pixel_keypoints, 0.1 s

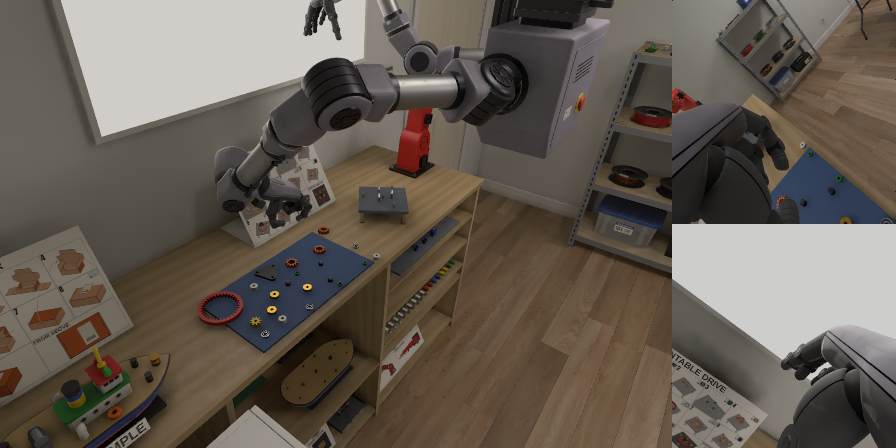R -39 -560 1315, 0 84 54, -77 -35 53, 96, tips 15 -12 123, 26 105 124, 5 106 125, -16 106 122, -40 102 103. L -112 -3 1094, 5 76 65, -82 40 -41, 14, tips 15 -26 109, 23 -67 110, 5 -43 74, -11 -40 66, -27 -37 60. Base. Camera 891, 0 -84 -54

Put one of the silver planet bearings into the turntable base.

R485149500 L448440500449502502458495499t500500500i500500500m500500499r500500500l500500499
